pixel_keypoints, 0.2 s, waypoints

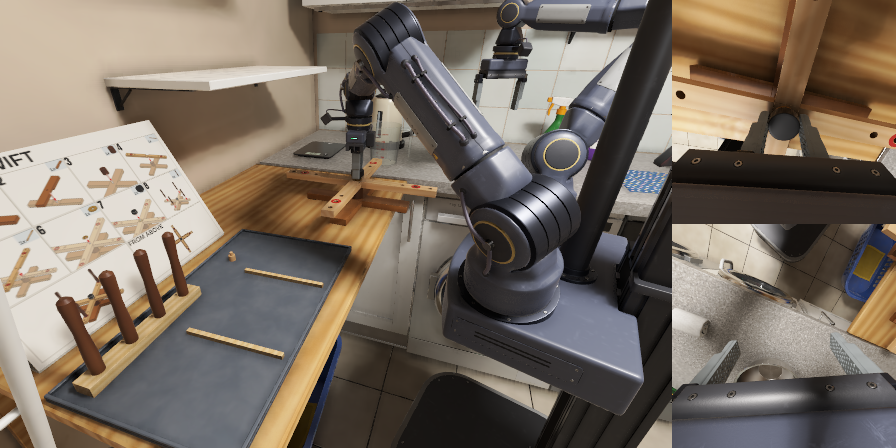R 455 -338 952, 1 88 47, -99 8 -13, 110. L 60 -146 937, 0 89 46, 23 -45 86, 35. Base. Camera 401, -1 -89 -46

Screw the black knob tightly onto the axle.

R667253500 L521357500522420484519423516 B500500500
